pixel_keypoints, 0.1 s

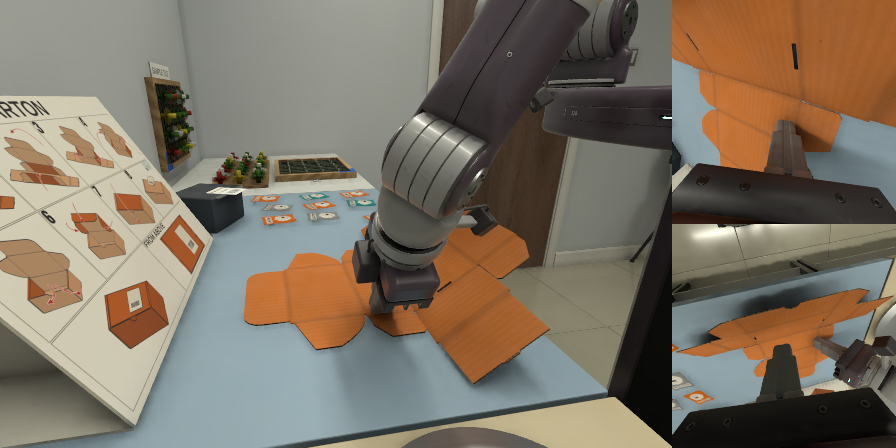R 171 -74 517, -27 95 13, 19 18 -96, 0. L 58 98 444, -8 64 77, 15 77 -62, 0. Base. Camera 258, -2 -94 -34

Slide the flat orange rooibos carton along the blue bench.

R642312515610430506617431506 L555498479535605477531584478 B500500500
